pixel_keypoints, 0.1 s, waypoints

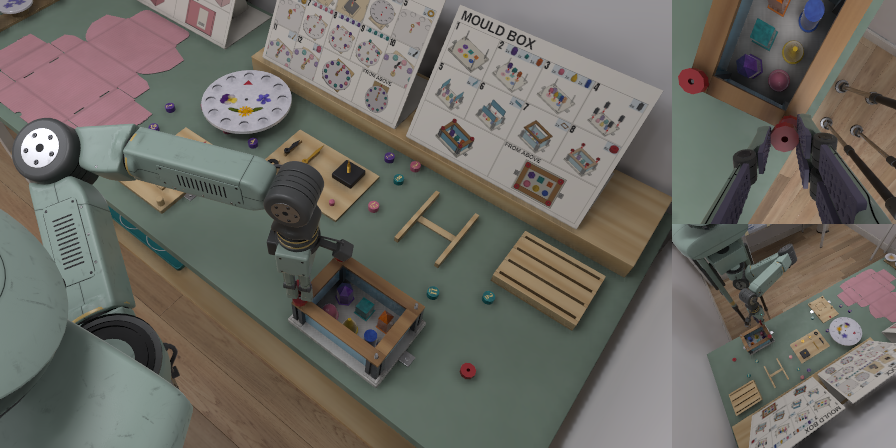R -59 102 977, -1 58 81, -20 80 -57, 25. Base. Camera 987, 0 -58 -81

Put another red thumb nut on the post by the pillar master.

R474542486477591480476606495 B500500500
